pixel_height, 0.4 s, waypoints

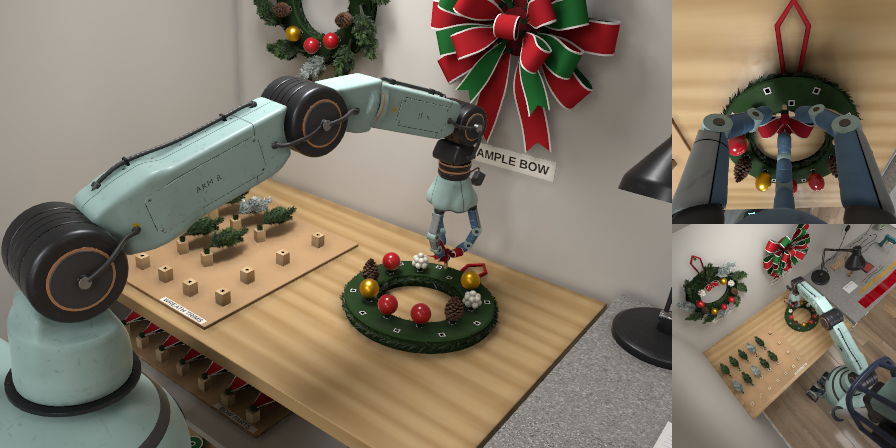R 235 596 1154, 3 100 2, 30 2 -95, 31, tips 0 -24 146, 20 12 146, -20 12 146. Base. Camera 690, 1 43 90, 100 -3 0

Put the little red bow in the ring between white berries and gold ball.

R450249090500500500485t500501500i498499499m503499499 B500500500
